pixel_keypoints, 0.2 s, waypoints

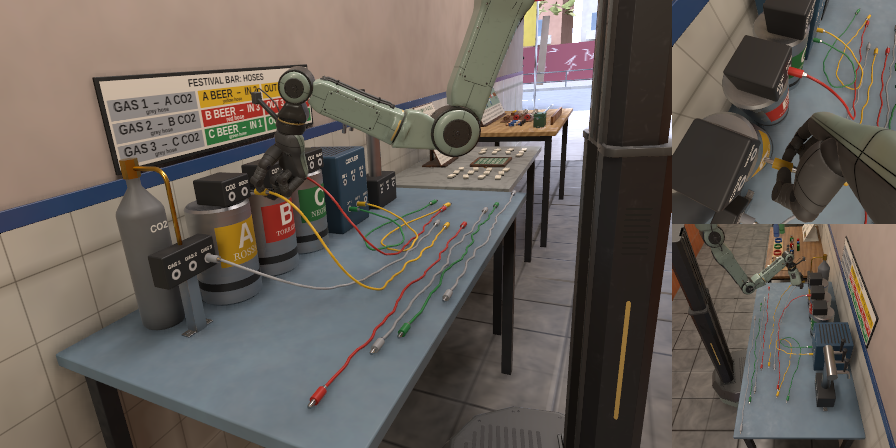R -171 -64 1068, -57 82 -7, 44 37 82, 1, tips 22 42 128, 24 70 129, 8 54 75, -13 52 67. Base. Camera 1309, -9 -95 -31

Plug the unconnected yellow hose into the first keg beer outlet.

R455394500422455503426459498t502507497i501492496m500500500r499501499 B500500500
